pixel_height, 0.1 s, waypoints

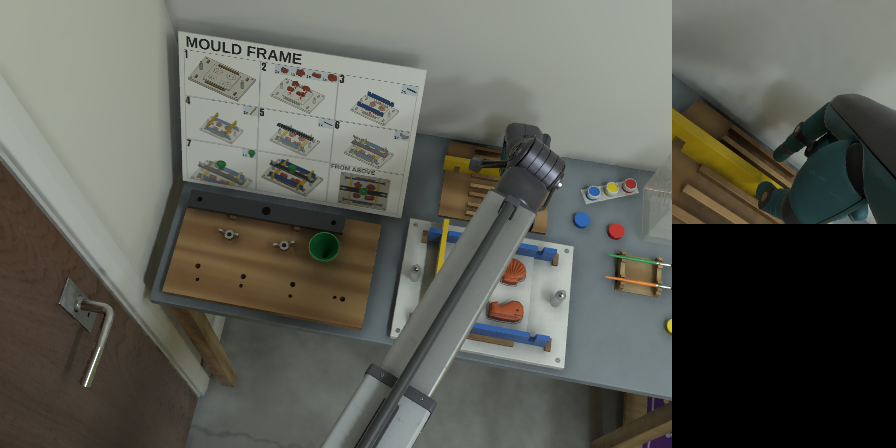R 306 1264 677, 0 100 0, 19 0 98, 2, tips 21 34 122, 21 73 124, 5 29 74, -8 27 70, -17 29 63. Base. Camera 1318, 0 92 40, 100 1 0

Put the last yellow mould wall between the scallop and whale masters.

R505164046500499500501t500500500i500500500r500500498l501500501 B500500500
